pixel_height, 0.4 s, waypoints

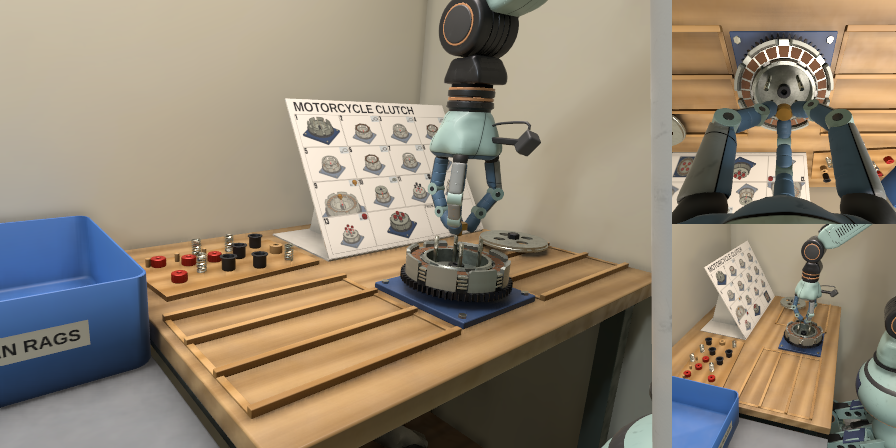R 175 151 647, 0 100 -1, -99 0 -13, 15, tips 0 -17 147, 15 9 146, -10 6 146. Base. Camera 258, 1 24 97, 100 -4 0

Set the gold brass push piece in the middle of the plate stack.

R455243075501501500485t500506497i493493496m505497498 B500500500
